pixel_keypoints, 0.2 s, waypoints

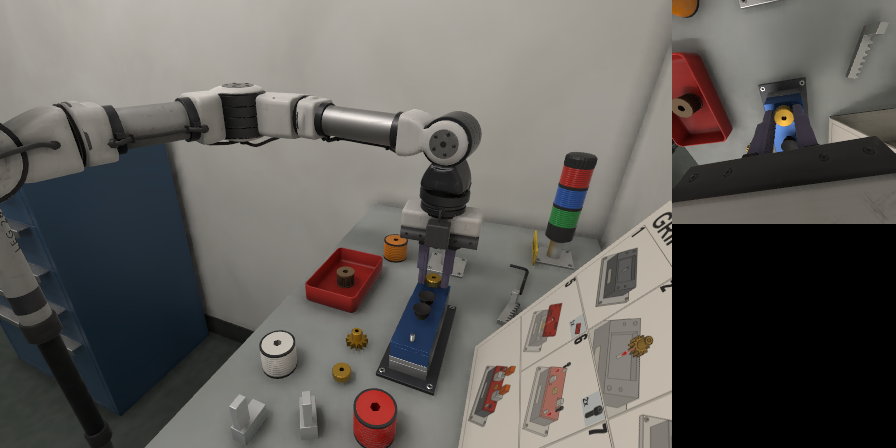R 159 86 580, 1 90 44, 93 15 -33, 25. Base. Camera 409, -2 -90 -44

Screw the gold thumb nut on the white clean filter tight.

R605476500591573499601581501
